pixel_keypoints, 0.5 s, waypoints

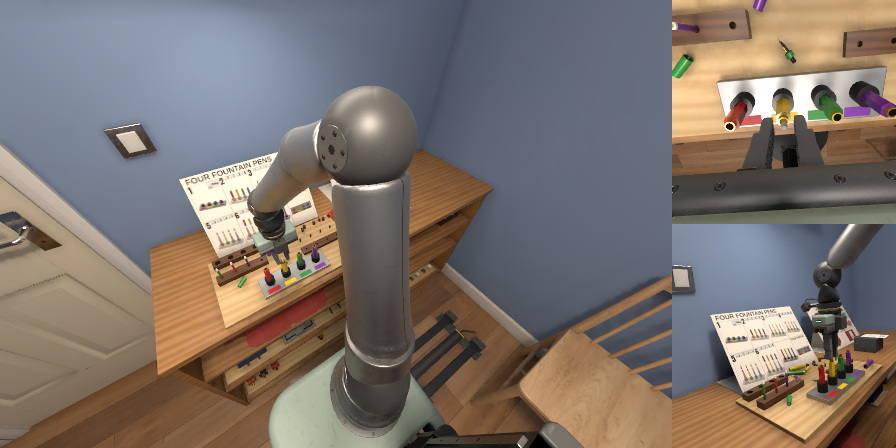R -166 105 692, 1 70 72, 84 -39 37, 20. Base. Camera 689, 0 -70 -72

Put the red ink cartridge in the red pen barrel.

R403500479410545482422537482 B500500500
